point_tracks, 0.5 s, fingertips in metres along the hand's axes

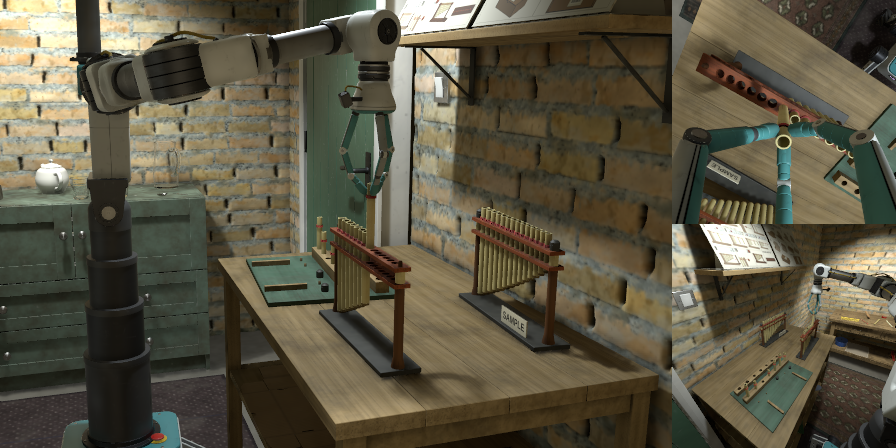R 67 -67 1406, -1 98 20, -33 -19 92, 11, tips 0 -12 199, 10 5 199, -11 6 199. Base. Camera 1333, 1 -98 -20
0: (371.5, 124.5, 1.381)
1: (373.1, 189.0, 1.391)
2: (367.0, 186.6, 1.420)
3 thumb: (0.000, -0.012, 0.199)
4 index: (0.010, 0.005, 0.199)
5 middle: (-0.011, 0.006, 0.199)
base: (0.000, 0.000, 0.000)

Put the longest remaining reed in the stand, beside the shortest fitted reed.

0: (370.9, 162.7, 1.395)
1: (371.3, 225.7, 1.410)
2: (367.4, 223.7, 1.429)
3 thumb: (0.000, -0.005, 0.196)
4 index: (-0.002, -0.001, 0.194)
5 middle: (0.001, 0.000, 0.194)
